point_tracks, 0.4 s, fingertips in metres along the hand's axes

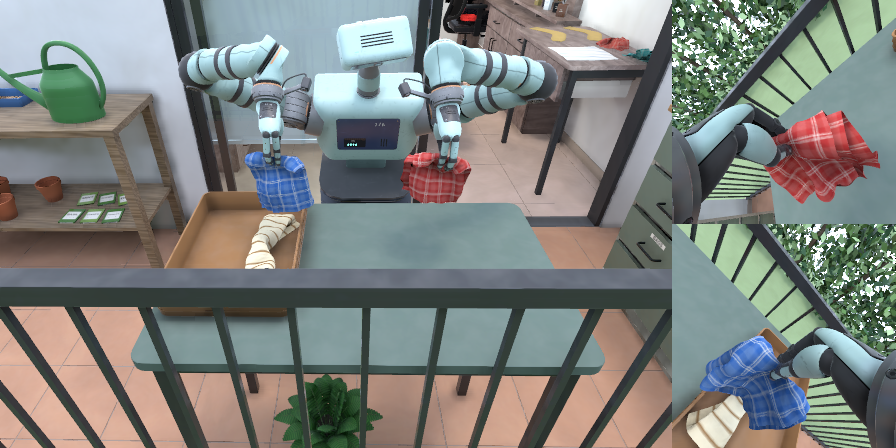R -126 -139 899, 3 81 59, -4 59 -81, 0, tips 13 34 106, 18 47 107, 2 45 107. L 218 -125 875, 2 81 59, -14 -58 80, 0, tips 7 -39 101, 18 -43 104, 5 -50 107. Base. Camera 1468, -2 -81 -59
0: (268.4, 101.7, 0.828)
1: (275.9, 155.0, 0.907)
2: (274.4, 159.4, 0.891)
3 thumb: (0.013, 0.034, 0.106)
4 index: (0.018, 0.047, 0.107)
5 middle: (0.002, 0.045, 0.107)
10: (449.5, 105.2, 0.805)
11: (439.7, 159.7, 0.883)
12: (443.0, 164.3, 0.867)
13 thumb: (0.007, -0.039, 0.101)
14 index: (0.018, -0.043, 0.104)
15 middle: (0.005, -0.050, 0.107)
base: (0.000, 0.000, 0.000)

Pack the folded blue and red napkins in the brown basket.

0: (267.3, 101.7, 0.829)
1: (274.9, 154.9, 0.908)
2: (273.5, 159.4, 0.891)
3 thumb: (0.016, 0.064, 0.093)
4 index: (0.016, 0.026, 0.097)
5 middle: (0.004, 0.034, 0.101)
10: (448.2, 104.7, 0.804)
11: (438.7, 159.3, 0.883)
12: (442.0, 163.8, 0.867)
13 thumb: (0.017, -0.061, 0.089)
14 index: (0.016, -0.027, 0.095)
15 middle: (0.004, -0.036, 0.100)
base: (0.016, -0.102, -0.003)
